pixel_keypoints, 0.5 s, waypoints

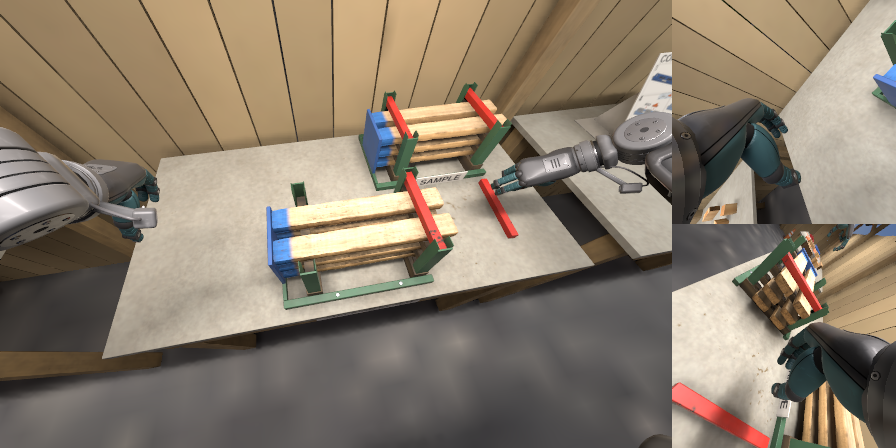R 453 -94 592, -4 18 98, -99 10 -6, 31, tips 15 24 124, 23 70 125, 6 70 125, -10 40 66. L -326 -16 378, -34 50 79, 17 86 -48, 64, tips 15 -7 124, 23 -86 125, 7 -86 125, -10 -41 66. Base. Head -10 60. Camera 607, 0 -50 -87

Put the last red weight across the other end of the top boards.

R711439648681459620662462621t500499500i500500500m500500500r500500500 L275408500301515503313457497t500500500i500500500m500499500r500500500 B500500500
